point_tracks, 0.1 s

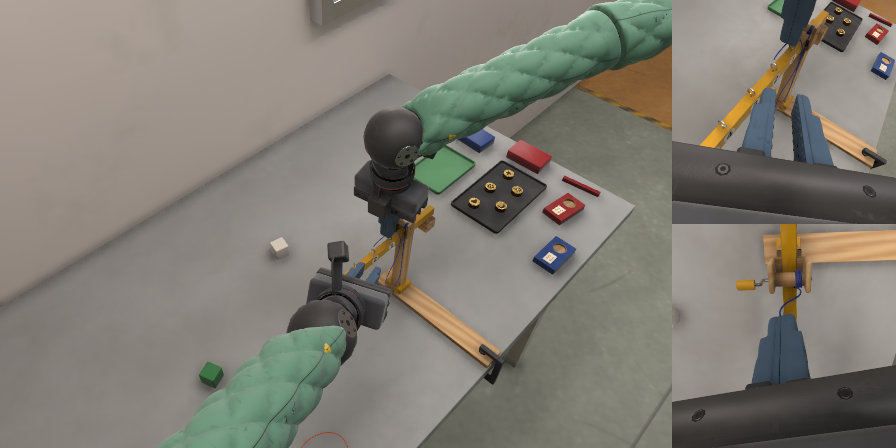R 90 8 967, 3 63 78, 83 42 -37, 0. L 50 77 891, 32 -30 90, 93 27 -25, 16. Camera 939, 0 -67 -74
0: (390.4, 179.5, 0.874)
1: (382.1, 225.2, 0.971)
2: (392.1, 230.1, 0.964)
10: (342.7, 304.2, 0.783)
11: (377.1, 275.2, 0.886)
12: (355.7, 268.7, 0.895)

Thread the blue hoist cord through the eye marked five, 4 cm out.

0: (389.8, 185.1, 0.867)
1: (383.6, 228.1, 0.967)
2: (393.4, 233.5, 0.959)
10: (342.7, 304.4, 0.782)
11: (377.0, 275.3, 0.886)
12: (355.6, 268.8, 0.895)
